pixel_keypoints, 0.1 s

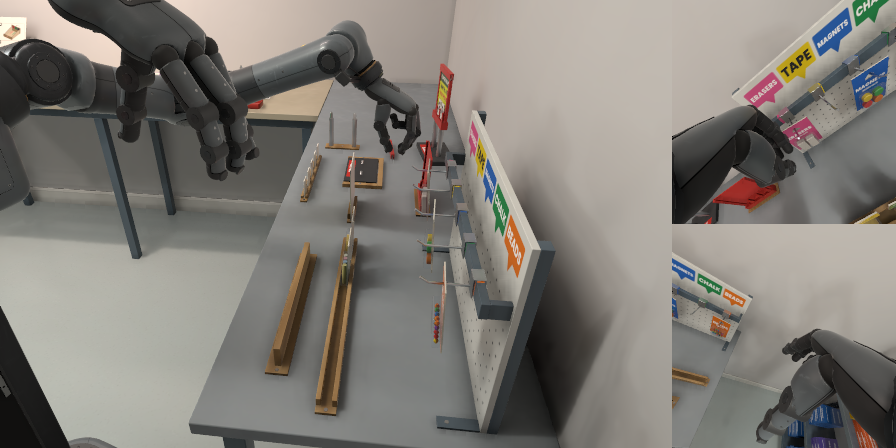R -134 -74 403, -1 85 53, 92 21 -32, 96, tips 17 -13 122, 29 106 123, 6 107 125, -18 107 121. L 122 -160 948, 2 86 51, -99 -5 11, 9, tips 17 -34 123, 25 -60 125, 6 -59 124, -13 -41 67. Base. Camera 638, 1 -85 -53

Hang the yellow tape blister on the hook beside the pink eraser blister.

R320144500295357500403388500t500500500 L542316522531400521548401521t500500500i500500500m500500500r500500500 B500500500
